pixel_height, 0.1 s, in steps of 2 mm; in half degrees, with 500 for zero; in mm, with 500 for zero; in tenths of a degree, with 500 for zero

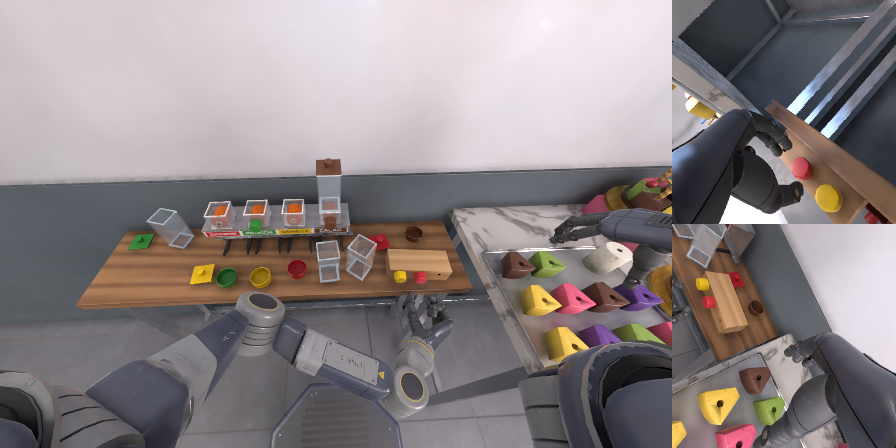R 470 366 231, 14 99 9, -53 0 85, 96, tips 15 -12 123, 21 106 124, 4 106 125, -13 107 122, -28 104 102. L 220 584 247, -1 8 100, -94 -35 2, 40, tips 15 -19 125, 23 -74 125, 6 -74 125, -10 -40 66, -21 -39 60. Base. Camera 1418, 0 76 65, 100 0 0

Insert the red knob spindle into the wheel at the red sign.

R590257526500500500500 L423292416500501499501t500499500i500500500m500500500r500499500l501500500 B500500500
